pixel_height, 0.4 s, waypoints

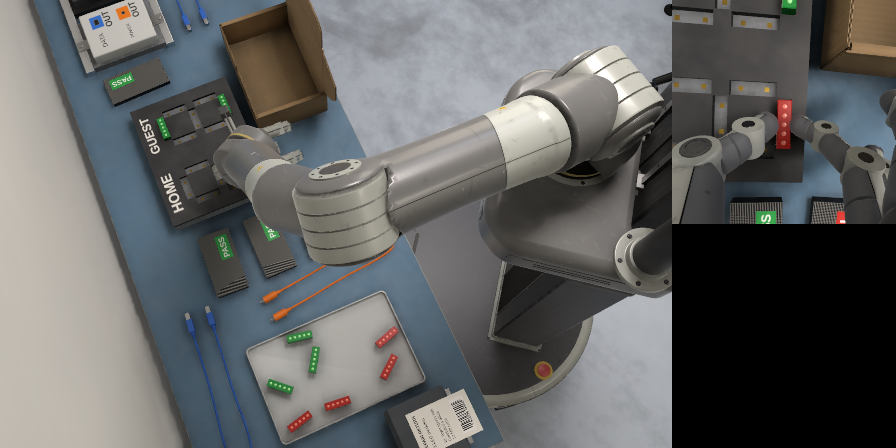R -175 1305 556, -11 92 38, 92 -5 40, 10, tips 0 -17 176, 30 95 176, 0 16 178, -30 94 176. Camera 1365, 0 95 31, 100 0 0

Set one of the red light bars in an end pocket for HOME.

R247158063500500500509t500495500i500505498m500504500r500505497
